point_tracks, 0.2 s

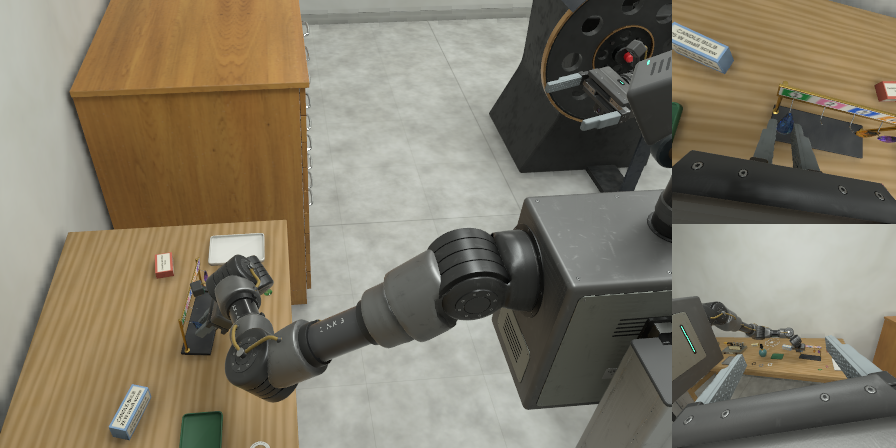R 447 -228 1176, -94 27 -20, -33 -72 61, 110. L -301 233 1389, -60 58 56, 2 -68 73, 21. Camera 1184, 1 -75 -67
0: (621.7, 89.9, 1.201)
1: (588.5, 124.9, 1.137)
2: (549.9, 84.4, 1.216)
10: (228.7, 298.9, 1.323)
11: (203.5, 318.6, 1.404)
12: (200.4, 333.1, 1.374)

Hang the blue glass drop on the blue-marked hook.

0: (621.5, 89.7, 1.201)
1: (588.4, 124.7, 1.137)
2: (549.8, 84.2, 1.217)
10: (225.4, 294.4, 1.316)
11: (205.0, 317.7, 1.399)
12: (202.4, 330.5, 1.373)
